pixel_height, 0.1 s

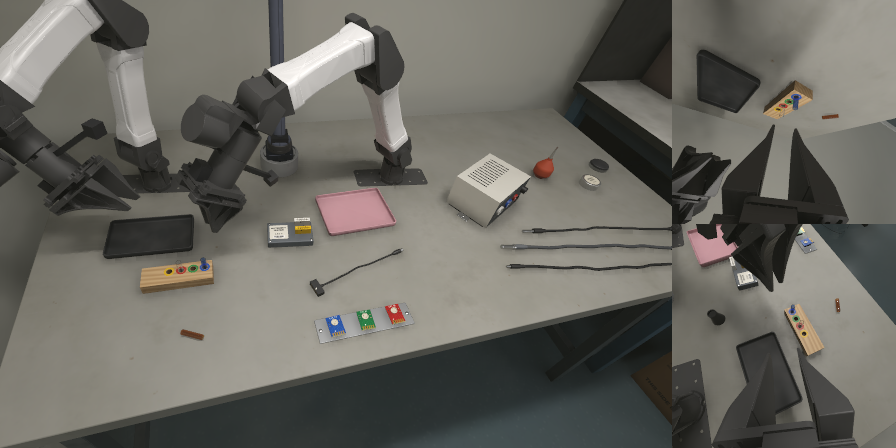R -325 500 500, 66 73 -14, -3 -16 -99, 33. L -177 537 492, -48 79 -38, 62 0 -78, 24. Camera 646, 7 72 69, 99 -10 0

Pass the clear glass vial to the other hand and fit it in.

done
